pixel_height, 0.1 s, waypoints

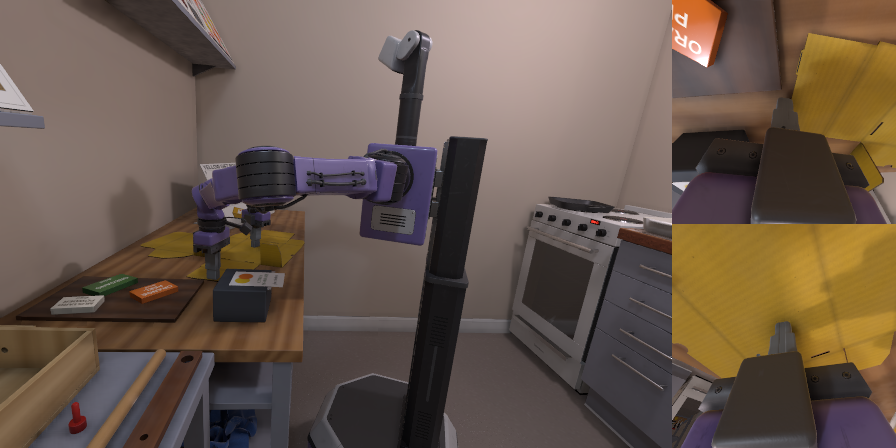R -269 362 1123, -1 100 0, -90 -1 43, 0. L -302 351 799, 0 100 0, 18 0 98, 0. Base. Camera 377, 2 23 97, 100 -7 0

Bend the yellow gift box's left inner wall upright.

R255246001500501499501 L210279011500500500501 B500500500
